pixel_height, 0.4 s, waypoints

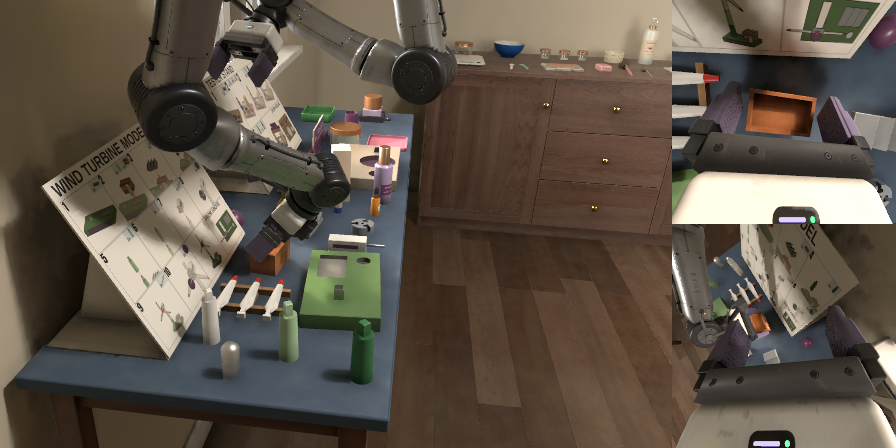R -183 248 1171, -40 65 -64, -85 0 53, 94. L -116 527 1038, -62 76 18, 28 0 96, 94. Base. Camera 581, 1 43 90, 100 -3 0

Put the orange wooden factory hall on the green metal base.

R234071333 L266244040500500500500 B500500501
